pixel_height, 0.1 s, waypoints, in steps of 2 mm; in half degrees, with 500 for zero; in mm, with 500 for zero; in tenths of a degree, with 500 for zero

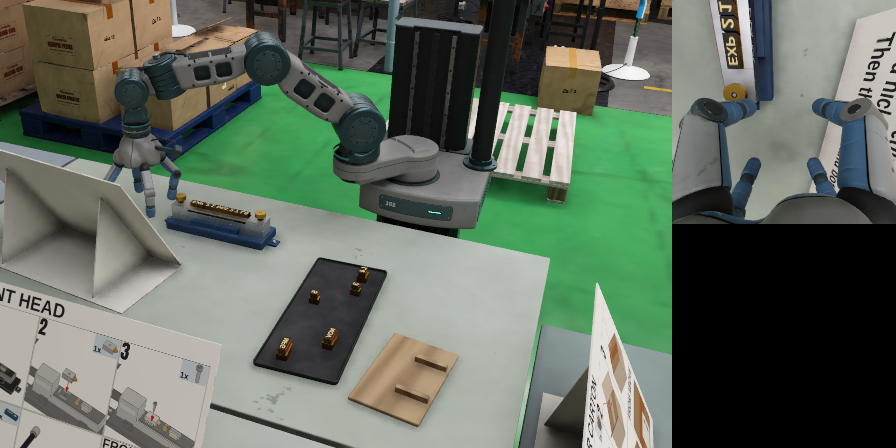R -413 769 1422, 0 100 0, -91 0 -42, 103, tips 0 -60 158, 62 0 158, 0 62 158, -62 0 158. Base. Camera 1703, 2 50 87, 100 -4 0

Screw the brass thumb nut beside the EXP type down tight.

R145192473500493500479t500512500i489500500m500489500r512500500 B500500500
